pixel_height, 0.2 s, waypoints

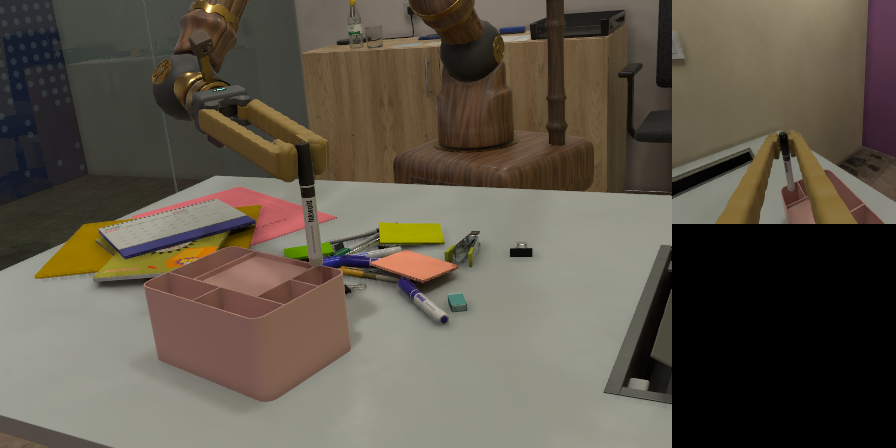R -63 189 829, 52 17 -84, -85 0 -53, 15. Camera 425, -3 31 95, 99 10 0

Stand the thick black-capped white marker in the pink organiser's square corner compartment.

R301178210500500500485
